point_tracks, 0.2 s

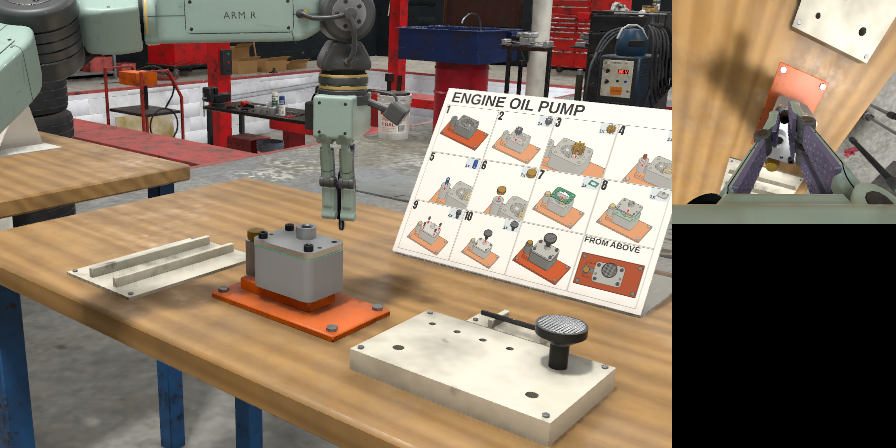R 7 -25 1059, -1 96 27, -32 25 -91, 10. Base. Camera 420, 1 -96 -28
0: (341.9, 113.3, 1.027)
1: (344.2, 201.4, 1.073)
2: (337.0, 206.6, 1.046)
base: (0.000, 0.000, 0.000)

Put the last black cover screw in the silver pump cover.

0: (335.3, 121.6, 1.037)
1: (336.4, 209.4, 1.078)
2: (332.3, 213.0, 1.060)
